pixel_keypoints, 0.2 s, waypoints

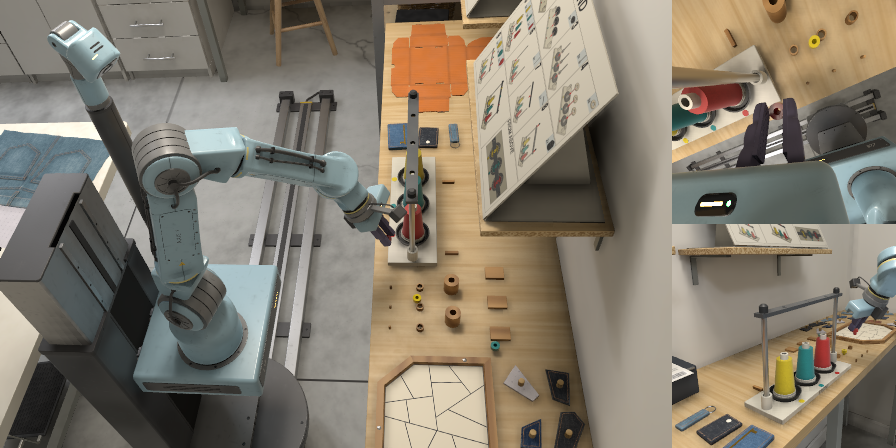R 104 31 1314, 55 64 53, -33 76 -56, 16. Base. Camera 1169, -10 -63 -77

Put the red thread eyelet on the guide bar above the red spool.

R517429484550482482547493489 B500500500
